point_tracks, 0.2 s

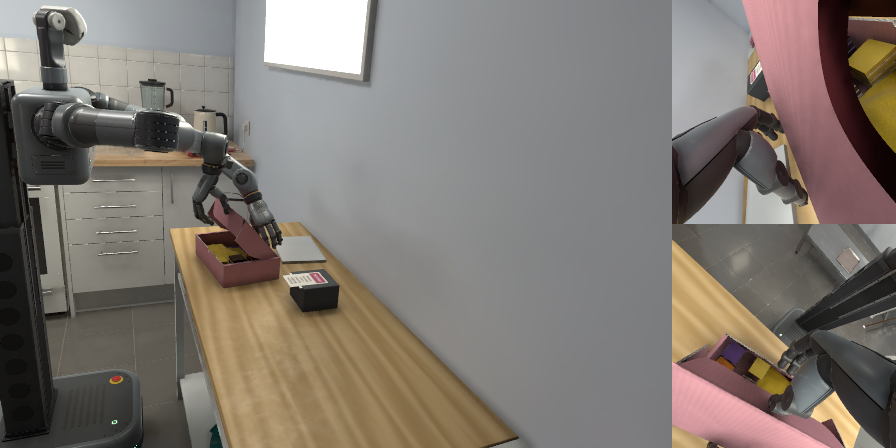R -374 -26 1509, 35 78 51, -80 53 -26, 41, tips 16 17 124, 26 74 125, 6 74 125, -15 75 121. L -251 57 1665, 11 87 49, -57 -35 75, 86, tips 17 5 124, 28 -98 125, 6 -98 125, -17 -98 121. Base. Camera 1478, 9 -94 -32
0: (197.5, 183.2, 1.447)
1: (224.8, 209.6, 1.517)
2: (208.1, 219.8, 1.501)
3: (0.016, 0.017, 0.124)
4: (0.026, 0.074, 0.125)
5: (0.006, 0.074, 0.125)
6: (-0.015, 0.075, 0.121)
10: (256.6, 208.9, 1.606)
11: (256.2, 233.7, 1.704)
12: (270.1, 245.2, 1.625)
13: (0.017, 0.005, 0.124)
14: (0.028, -0.098, 0.125)
15: (0.006, -0.098, 0.125)
16: (-0.017, -0.098, 0.121)
base: (0.000, 0.000, 0.000)

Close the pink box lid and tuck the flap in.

0: (198.0, 180.2, 1.444)
1: (225.4, 207.4, 1.515)
2: (204.2, 218.7, 1.492)
3: (0.014, 0.003, 0.124)
5: (0.006, 0.075, 0.125)
6: (-0.015, 0.075, 0.120)
10: (254.6, 210.5, 1.605)
11: (255.7, 235.2, 1.704)
12: (269.6, 246.4, 1.623)
14: (0.028, -0.101, 0.124)
16: (-0.018, -0.098, 0.121)
